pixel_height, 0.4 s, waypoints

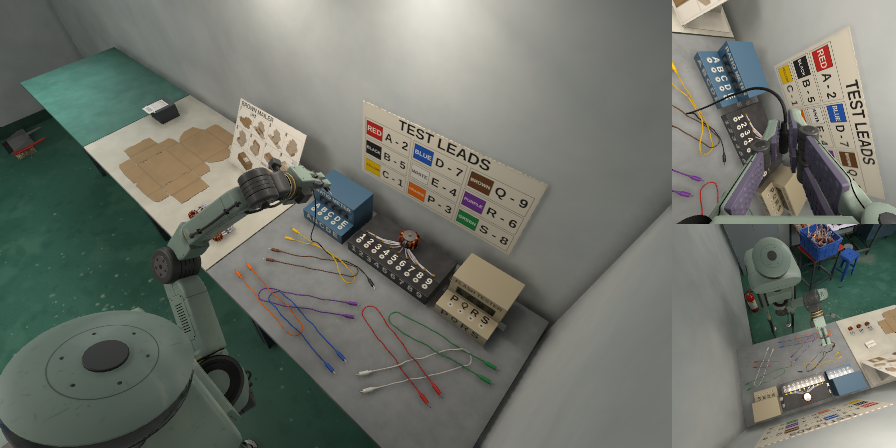R -74 677 708, 46 59 66, 64 -74 21, 10. Base. Camera 1122, -3 77 64, 100 4 0

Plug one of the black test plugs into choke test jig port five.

R300139564503493446491
